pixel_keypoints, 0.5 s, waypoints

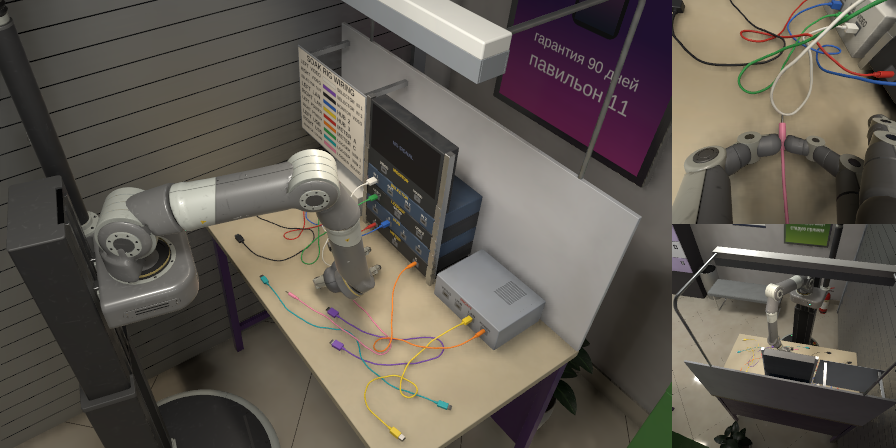R 1 146 1781, -17 3 99, 92 -36 16, 3, tips 0 -16 158, 30 113 167, 0 10 160, -30 120 161. Camera 1338, 0 -73 -69

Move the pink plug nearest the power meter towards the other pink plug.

R506575492495573493499571492t500506497i500495503m500489494r500489508
